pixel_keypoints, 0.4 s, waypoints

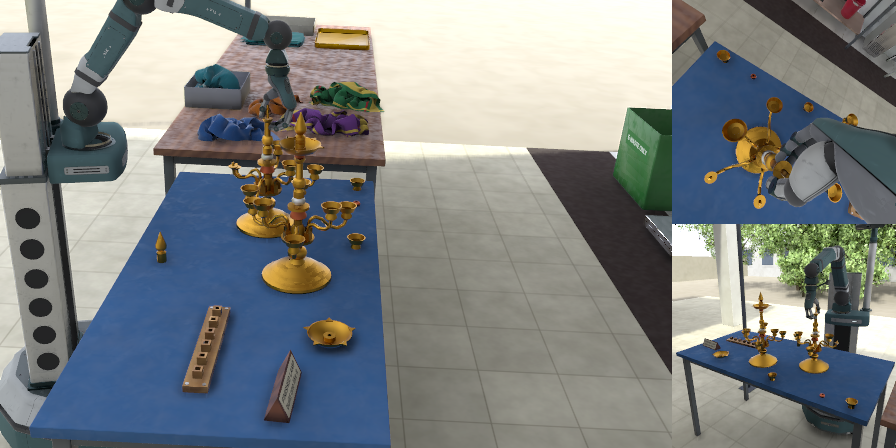R -187 -287 2042, -60 63 49, 74 67 6, 23, tips 16 29 123, 21 65 124, 4 69 124. Base. Camera 931, 4 -91 -42

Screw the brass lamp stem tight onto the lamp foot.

R439303477431338503432350495t501511497i499493498m501496499 B500500500
